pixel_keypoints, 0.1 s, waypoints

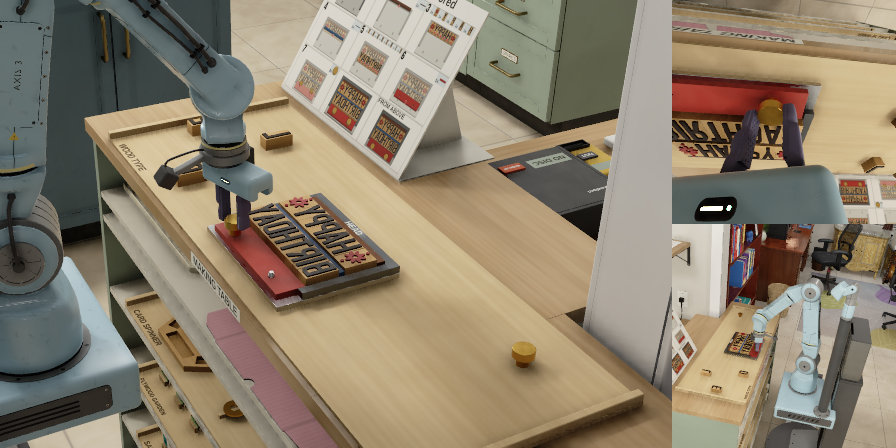R -156 -17 1604, -1 86 52, -73 -36 58, 28. Camera 860, 3 -86 -51

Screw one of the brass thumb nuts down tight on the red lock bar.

R393368504397485506395474499
